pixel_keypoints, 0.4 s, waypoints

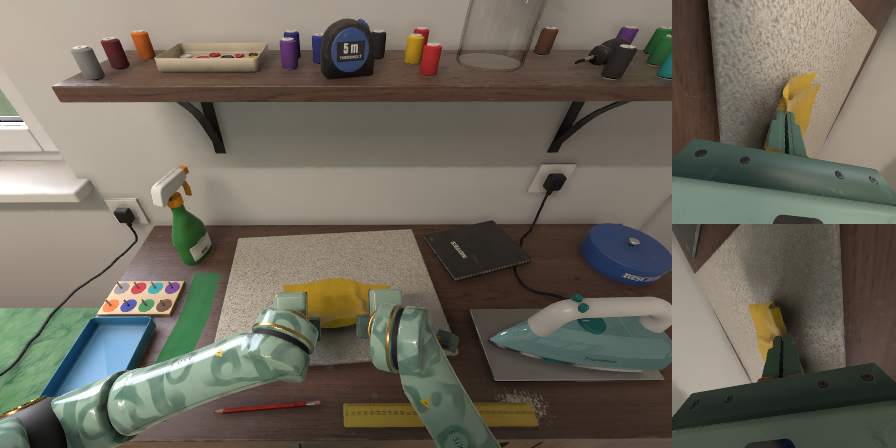R 76 177 568, -3 19 98, 2 98 -19, 2. L -71 180 564, -3 17 98, -2 -98 17, 2. Base. Head 0 42. Camera 1365, 0 -74 -67

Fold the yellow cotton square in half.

R552678490539649492539662495 L452687487461655489461668492 B500500500 E499500
